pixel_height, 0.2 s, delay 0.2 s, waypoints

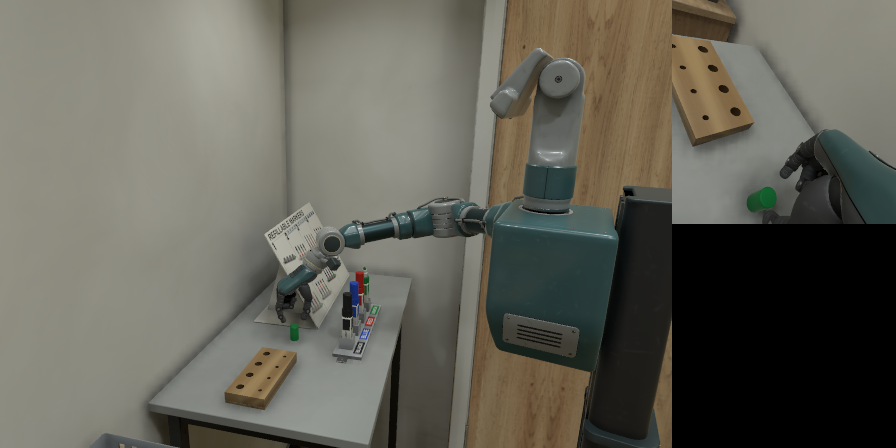R -108 553 1114, 0 100 0, -96 0 -27, 23, tips 15 20 124, 15 73 125, 7 44 74, -10 40 66, -22 39 59. Base. Camera 617, 0 26 97, 100 -1 0

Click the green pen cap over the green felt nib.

R292326034500500500501t500500500i500500500m500500499r500500500l500500500 B500500500
